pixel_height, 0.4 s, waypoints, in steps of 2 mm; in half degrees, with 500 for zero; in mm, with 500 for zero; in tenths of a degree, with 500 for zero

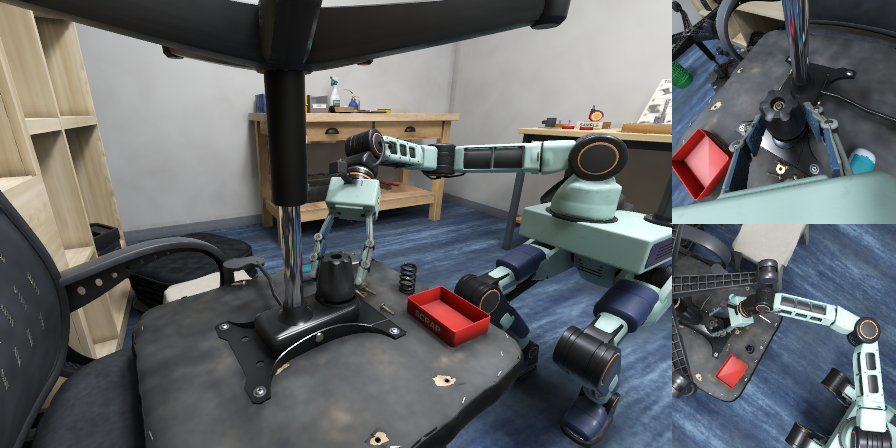R 4 264 499, -21 69 -69, -96 -1 28, 66. Base. Camera 886, 0 33 94, 100 0 0

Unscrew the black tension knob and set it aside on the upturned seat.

R336274311500463501491 B500500500
